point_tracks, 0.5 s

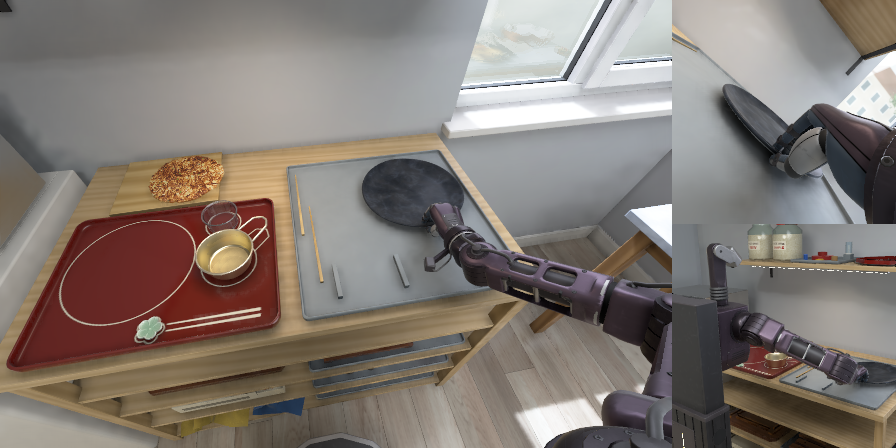R 218 -7 719, -10 9 99, -14 -99 7, 3, tips 13 25 104, 18 40 105, 2 42 103, -13 41 103, -23 40 92. Base. Head -10 48. Camera 1381, 0 -66 -75
0: (449.4, 214.3, 0.600)
1: (426.5, 224.8, 0.718)
2: (424.9, 215.3, 0.720)
3: (0.013, 0.025, 0.104)
4: (0.018, 0.040, 0.105)
5: (0.002, 0.042, 0.103)
6: (-0.013, 0.041, 0.103)
7: (-0.023, 0.040, 0.092)
base: (0.000, 0.000, 0.000)
head: (-0.175, 0.846)

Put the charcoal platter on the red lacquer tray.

0: (452.0, 204.5, 0.590)
1: (428.3, 217.3, 0.708)
2: (426.9, 209.0, 0.710)
3: (0.018, 0.063, 0.082)
4: (0.015, 0.019, 0.092)
5: (0.004, 0.035, 0.099)
6: (-0.009, 0.032, 0.098)
7: (-0.023, 0.041, 0.092)
